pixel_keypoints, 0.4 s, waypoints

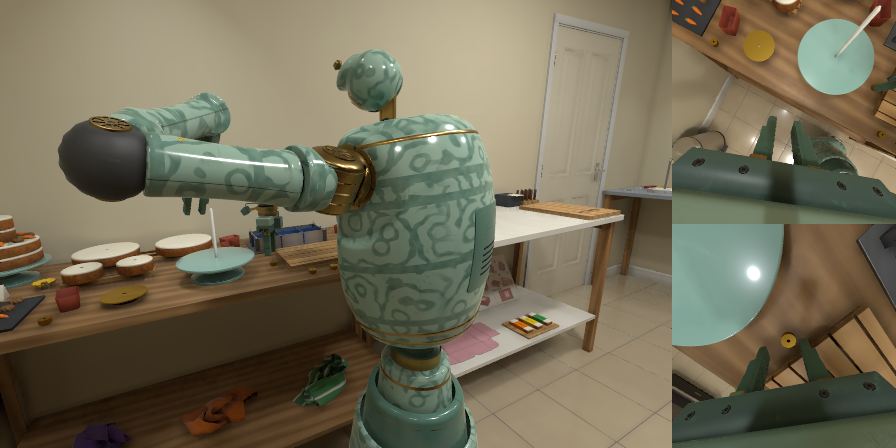R -220 88 1052, 3 98 21, 9 -21 97, 42. L -319 -35 706, -30 85 43, 75 -7 66, 22. Base. Camera 1222, -3 -97 -22

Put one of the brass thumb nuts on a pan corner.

R433504515433561516439552515 L365401500 B500500500
